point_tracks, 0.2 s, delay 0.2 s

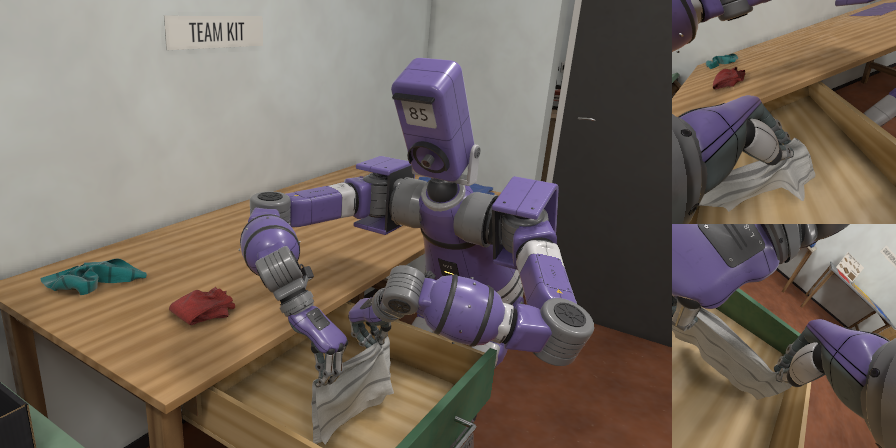R -17 286 1113, -2 94 34, 81 21 -54, 0, tips 13 39 125, 22 49 125, 5 50 126, -13 47 122. L 87 242 1246, 18 80 57, 77 25 -59, 0, tips 16 -38 124, 21 -50 125, 4 -49 126, -13 -47 121. Base. Camera 1491, 3 -94 -35
0: (327.2, 317.7, 1.072)
1: (321.8, 371.9, 1.118)
2: (330.2, 375.7, 1.107)
3: (0.013, 0.039, 0.125)
4: (0.022, 0.049, 0.125)
5: (0.005, 0.050, 0.126)
6: (-0.013, 0.047, 0.122)
10: (367.6, 295.5, 1.177)
11: (379.6, 338.4, 1.240)
12: (371.9, 335.0, 1.252)
13: (0.016, -0.038, 0.124)
14: (0.021, -0.050, 0.125)
15: (0.004, -0.049, 0.126)
16: (-0.013, -0.047, 0.121)
base: (0.000, 0.000, 0.000)

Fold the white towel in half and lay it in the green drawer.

0: (346.7, 325.2, 1.048)
1: (344.9, 382.3, 1.089)
2: (354.1, 385.6, 1.077)
3: (0.019, 0.076, 0.107)
4: (0.018, 0.028, 0.115)
5: (0.005, 0.040, 0.120)
10: (386.2, 301.6, 1.153)
11: (401.9, 345.9, 1.210)
12: (393.8, 343.1, 1.222)
13: (0.020, -0.072, 0.108)
14: (0.019, -0.029, 0.115)
15: (0.005, -0.038, 0.120)
